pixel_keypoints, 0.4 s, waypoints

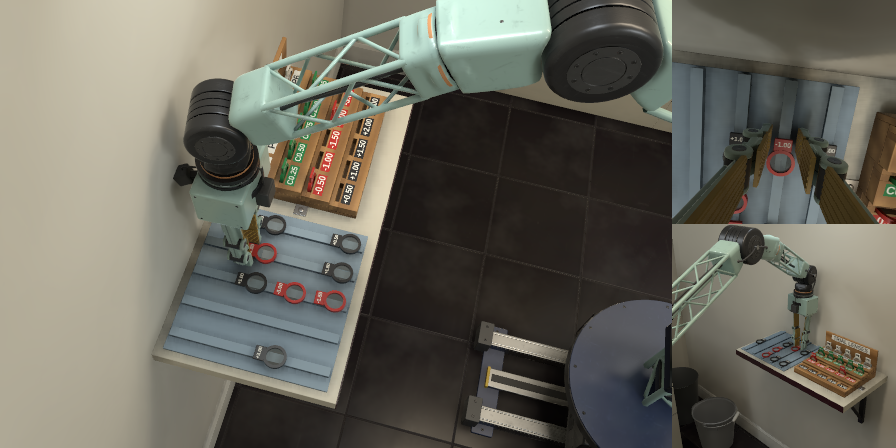R -153 34 1261, 0 50 87, 25 -84 48, 34. Base. Camera 1146, 6 -48 -87

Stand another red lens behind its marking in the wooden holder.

R402474500407541504413516496 B500500500
